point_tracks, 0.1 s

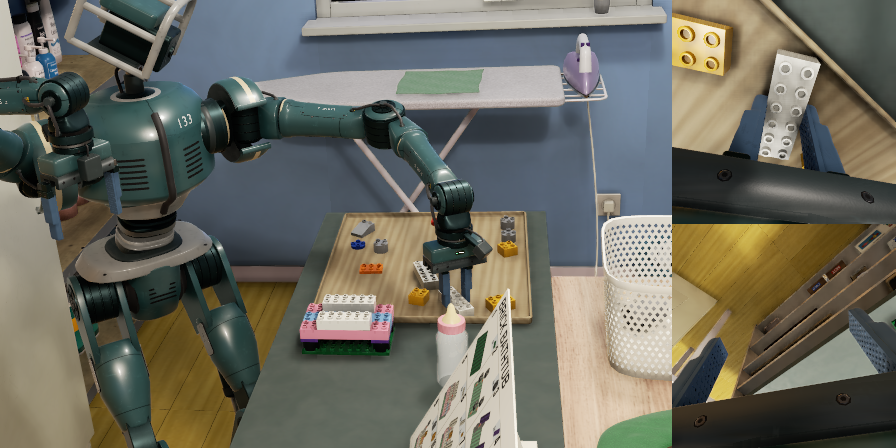R -405 -8 1647, 7 92 39, 62 -35 70, 110. L 229 142 1938, 7 91 40, -94 19 -27, 30. Base. Camera 945, -7 -91 -40
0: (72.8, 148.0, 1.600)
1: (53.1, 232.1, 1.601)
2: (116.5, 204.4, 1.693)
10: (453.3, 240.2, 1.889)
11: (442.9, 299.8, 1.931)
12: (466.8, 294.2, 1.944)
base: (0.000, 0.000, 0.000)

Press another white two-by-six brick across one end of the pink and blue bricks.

10: (452.9, 237.4, 1.887)
11: (445.2, 296.6, 1.930)
12: (463.9, 292.3, 1.941)
